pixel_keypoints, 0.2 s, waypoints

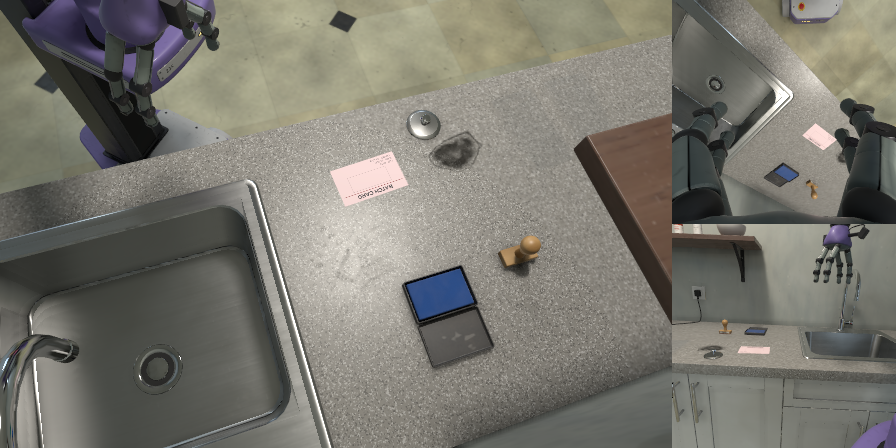R -208 -191 604, -5 37 93, 46 -81 36, 118, tips 18 -67 147, 18 67 147, -18 67 147, -18 -67 147. Camera 1705, 6 -37 -93

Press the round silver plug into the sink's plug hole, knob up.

R372157562369315558418231539t500512500i500482500m500482500r500518500
